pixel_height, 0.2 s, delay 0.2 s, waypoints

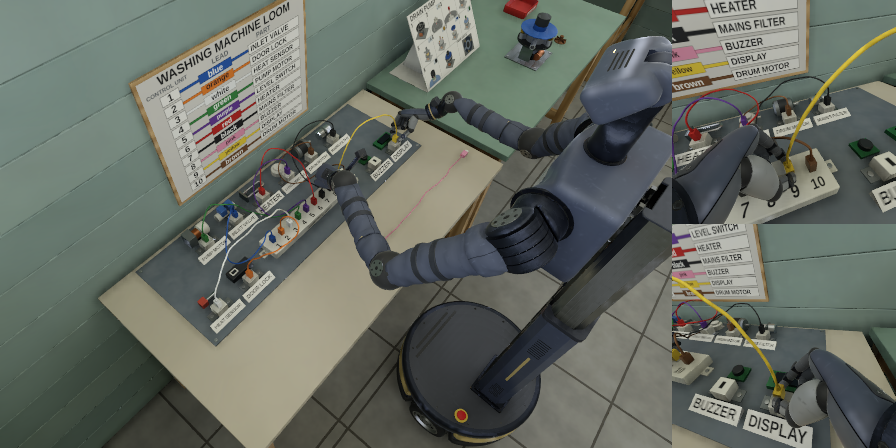R 244 1136 1203, -46 75 -48, -75 -3 66, 4, tips 16 34 124, 16 60 125, 7 45 63, -10 43 56, -22 42 51. L 29 1132 995, 28 87 41, 79 3 -62, 3, tips 16 -34 124, 16 -61 126, 7 -45 63, -10 -43 56, -22 -42 51. Base. Camera 1194, 2 81 58, 100 -3 0

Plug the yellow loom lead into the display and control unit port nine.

R396138048499500498496t502526489i505474488m500500500r500499501l500500500 L335180052499499501497t502473488i505529487m500500500r500500500l501501500 B500500500
